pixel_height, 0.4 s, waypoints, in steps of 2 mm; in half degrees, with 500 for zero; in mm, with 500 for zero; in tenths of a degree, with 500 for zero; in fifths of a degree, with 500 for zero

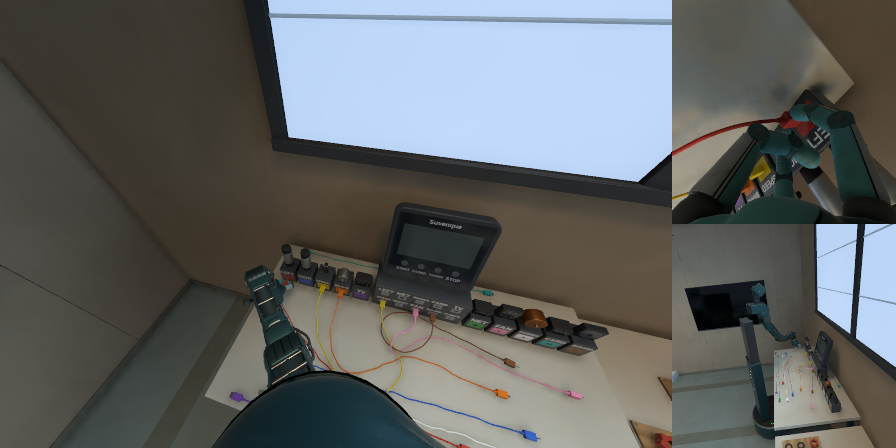R -209 814 448, 16 77 62, 18 -64 75, 25, tips 0 30 106, 15 9 150, -13 8 150. Base. Head -8 45. Camera 848, 0 71 70, 100 0 0

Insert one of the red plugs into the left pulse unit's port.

R285281017502500505485t500500500i479488487m520488487 B500500500
